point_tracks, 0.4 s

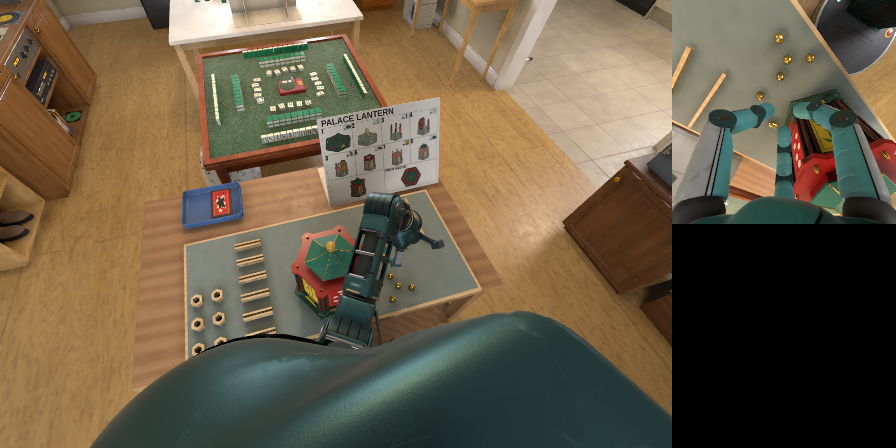R 150 77 822, -3 58 82, -87 39 -30, 27, tips 0 -22 152, 19 11 152, -19 11 152. Base. Head -37 57. Camera 893, 0 -54 -84
0: (400.2, 226.2, 0.724)
1: (398.4, 248.1, 0.830)
2: (383.9, 255.5, 0.815)
3: (0.000, -0.022, 0.152)
4: (0.019, 0.011, 0.152)
5: (-0.019, 0.011, 0.152)
base: (0.000, 0.000, 0.000)
head: (-0.644, 0.996)

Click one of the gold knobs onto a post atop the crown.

0: (398.7, 249.0, 0.795)
1: (398.6, 265.8, 0.900)
2: (384.2, 271.6, 0.890)
